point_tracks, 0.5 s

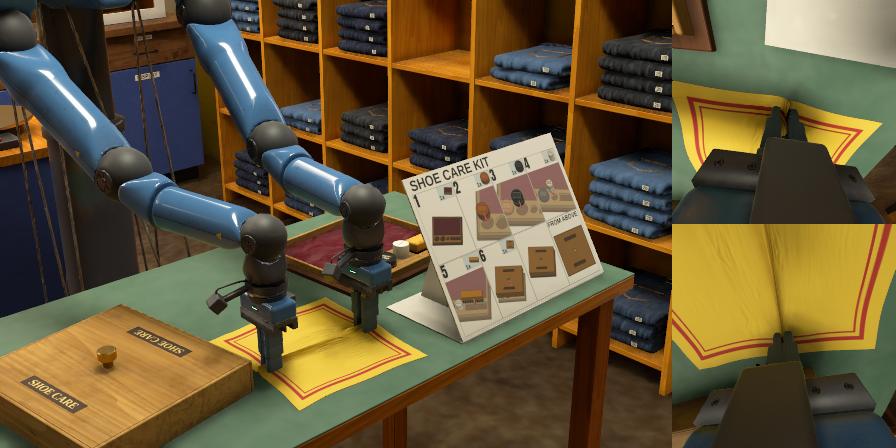R -107 229 1482, 3 93 36, 63 26 -73, 3. L 53 176 1604, 3 93 37, 63 27 -73, 12. Base. Camera 767, -3 -93 -37
0: (266.4, 295.7, 1.439)
1: (266.7, 358.3, 1.491)
2: (274.7, 363.4, 1.474)
10: (363.0, 260.1, 1.559)
11: (370.2, 324.3, 1.592)
12: (358.5, 318.1, 1.615)
base: (0.000, 0.000, 0.000)

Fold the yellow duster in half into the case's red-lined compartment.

0: (266.0, 297.5, 1.440)
1: (265.6, 359.5, 1.494)
2: (274.4, 365.3, 1.475)
10: (363.5, 261.2, 1.561)
11: (369.2, 324.6, 1.596)
12: (360.1, 319.7, 1.614)
